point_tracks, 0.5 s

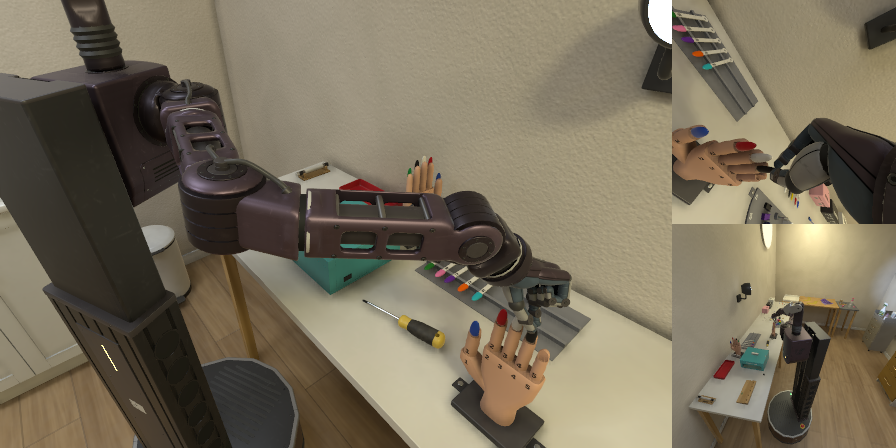R 266 129 511, 29 92 25, 82 -38 44, 0, tips 12 29 104, 14 43 105, 6 38 53, -8 36 47, -18 35 43. Base. Camera 644, -4 -83 -56
0: (518.6, 237.6, 0.481)
1: (529.7, 323.4, 0.506)
2: (538.5, 316.1, 0.515)
3: (0.012, 0.029, 0.104)
4: (0.014, 0.043, 0.105)
5: (0.006, 0.038, 0.053)
6: (-0.008, 0.036, 0.047)
7: (-0.018, 0.035, 0.043)
base: (0.000, 0.000, 0.000)

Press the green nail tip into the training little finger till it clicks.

0: (463.3, 194.5, 0.513)
1: (480.9, 275.6, 0.541)
2: (489.4, 262.6, 0.562)
3: (0.012, 0.021, 0.104)
4: (0.013, 0.058, 0.106)
5: (0.006, 0.035, 0.061)
6: (-0.008, 0.034, 0.052)
7: (-0.018, 0.033, 0.048)
